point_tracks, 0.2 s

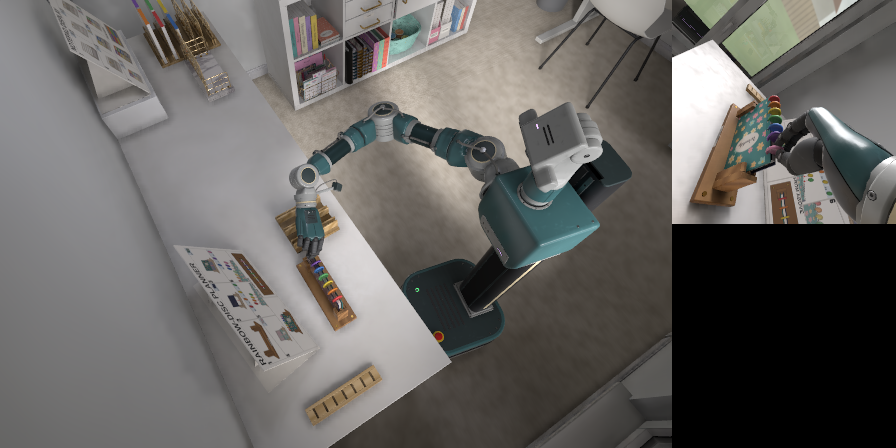R -73 83 1167, -17 81 57, 35 59 -73, 0, tips 14 41 123, 23 53 125, 5 54 125, -11 43 56, -22 42 51. Base. Camera 1990, -1 -46 -89
0: (315.9, 218.2, 1.098)
1: (309.2, 249.0, 1.174)
2: (311.3, 253.3, 1.159)
3: (0.014, 0.041, 0.123)
4: (0.023, 0.053, 0.125)
5: (0.005, 0.054, 0.125)
6: (-0.011, 0.043, 0.056)
7: (-0.022, 0.042, 0.051)
base: (0.000, 0.000, 0.000)

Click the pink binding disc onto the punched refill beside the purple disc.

0: (315.8, 219.1, 1.098)
1: (309.4, 249.7, 1.174)
2: (311.5, 254.0, 1.160)
3: (0.019, 0.058, 0.116)
4: (0.020, 0.041, 0.120)
5: (0.005, 0.043, 0.120)
